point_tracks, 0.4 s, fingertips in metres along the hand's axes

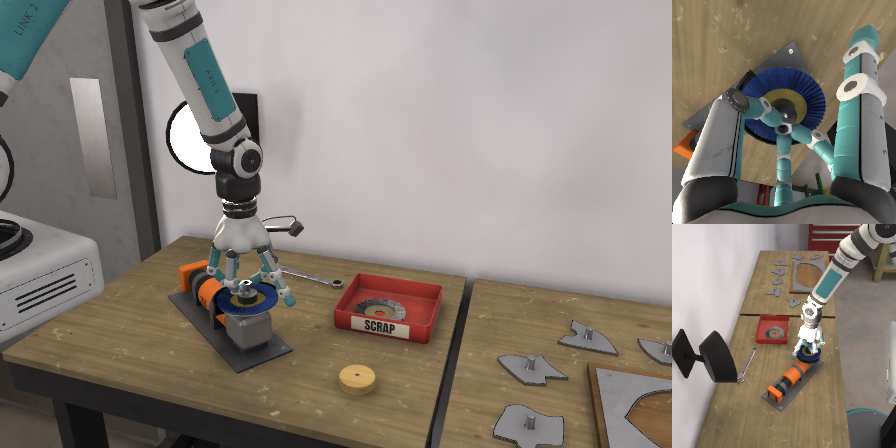R -170 119 1018, 0 93 37, -77 23 -59, 17, tips 0 -17 132, 100 -33 140, 10 13 132, -9 13 132, -94 -30 143. Base. Camera 1480, 0 -93 -37
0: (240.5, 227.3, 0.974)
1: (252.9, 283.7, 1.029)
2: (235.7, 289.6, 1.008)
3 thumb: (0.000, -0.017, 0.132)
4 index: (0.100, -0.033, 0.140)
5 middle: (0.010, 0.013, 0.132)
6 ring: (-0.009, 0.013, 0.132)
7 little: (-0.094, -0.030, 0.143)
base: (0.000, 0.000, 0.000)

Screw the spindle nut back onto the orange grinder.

0: (241.0, 231.1, 0.977)
1: (252.4, 287.5, 1.031)
2: (237.3, 292.7, 1.012)
3 thumb: (0.000, -0.016, 0.130)
4 index: (0.102, -0.033, 0.138)
5 middle: (0.008, 0.011, 0.131)
6 ring: (-0.009, 0.011, 0.131)
7 little: (-0.095, -0.031, 0.142)
